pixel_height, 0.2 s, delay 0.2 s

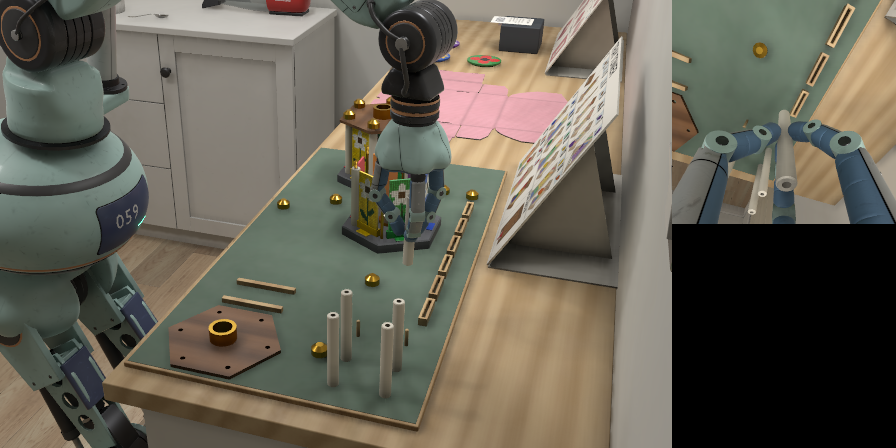R 96 493 930, 0 100 -1, 91 0 -41, 8, tips 0 -12 146, 11 7 146, -10 6 146. Base. Camera 634, 0 46 89, 100 0 0

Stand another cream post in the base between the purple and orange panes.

R408175169501518500492t500508496i490495495m510495495 B500500500
